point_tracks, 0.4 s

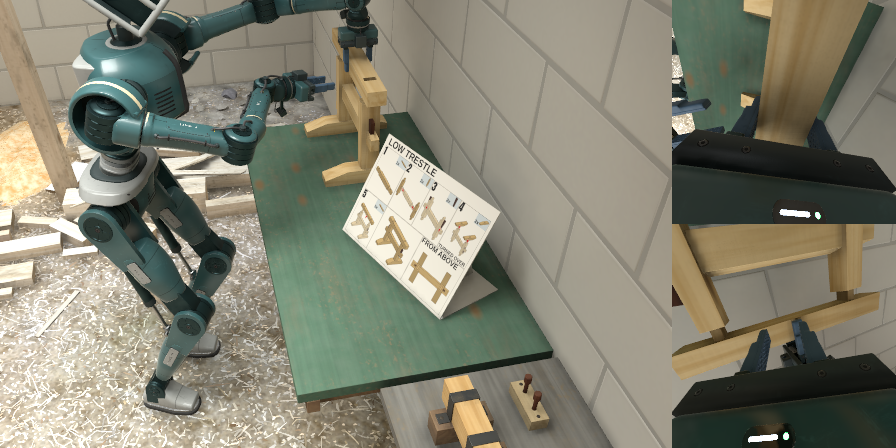R -29 -416 2059, 83 -22 52, -55 -51 66, 41. L 65 -475 2104, 1 78 62, 98 -14 16, 56. Base. Camera 1220, 0 -79 -61
0: (289.9, 86.6, 1.997)
1: (330.6, 86.0, 2.039)
2: (319.5, 78.1, 2.079)
10: (356.9, 27.0, 2.029)
11: (368.7, 63.9, 2.110)
12: (344.2, 66.5, 2.098)
base: (0.000, 0.000, 0.000)

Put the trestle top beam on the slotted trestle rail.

0: (289.8, 86.6, 1.997)
1: (330.5, 85.9, 2.039)
2: (319.4, 78.1, 2.079)
10: (356.4, 36.3, 2.047)
11: (366.5, 72.7, 2.126)
12: (345.4, 74.9, 2.116)
